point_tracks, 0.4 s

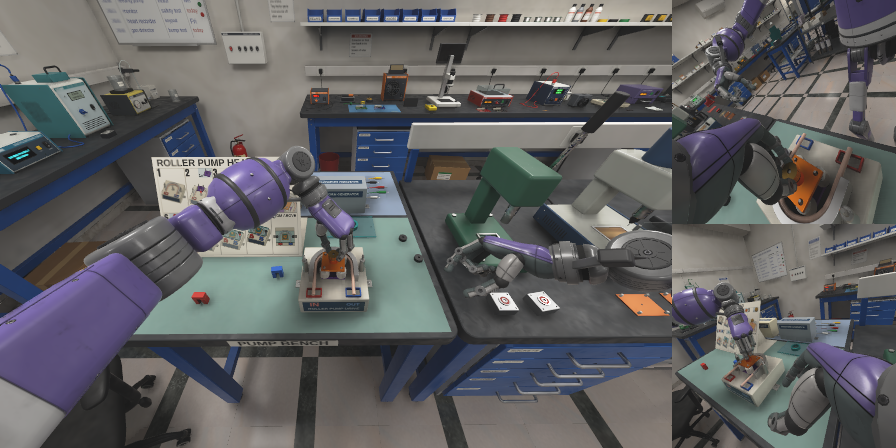R 237 105 428, -68 65 33, -27 -64 72, 26, tips 15 18 124, 15 75 125, 6 44 74, -10 40 66. L -3 68 550, 1 75 66, -86 -33 39, 12, tips 16 -31 124, 23 -63 126, 5 -52 123, -10 -43 56. Base. Head 0 41. Camera 545, 0 -75 -66
0: (519.0, 238.0, 0.388)
1: (467.6, 288.0, 0.411)
2: (451.5, 268.3, 0.444)
3: (0.015, 0.018, 0.124)
4: (0.015, 0.075, 0.125)
5: (0.006, 0.044, 0.074)
6: (-0.010, 0.040, 0.066)
10: (332.9, 212.6, 0.471)
11: (328.3, 248.2, 0.557)
12: (339.4, 253.1, 0.544)
13: (0.016, -0.031, 0.124)
14: (0.023, -0.063, 0.126)
15: (0.005, -0.052, 0.123)
16: (-0.010, -0.043, 0.056)
base: (0.000, 0.000, 0.000)
head: (0.001, 0.722)

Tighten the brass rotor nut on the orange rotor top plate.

0: (519.3, 238.3, 0.387)
1: (467.6, 288.3, 0.410)
2: (451.5, 268.6, 0.443)
4: (0.015, 0.074, 0.125)
10: (332.4, 213.5, 0.469)
11: (329.9, 249.5, 0.553)
12: (336.0, 253.6, 0.543)
13: (0.016, -0.058, 0.113)
14: (0.020, -0.040, 0.117)
15: (0.006, -0.050, 0.122)
16: (-0.010, -0.043, 0.055)
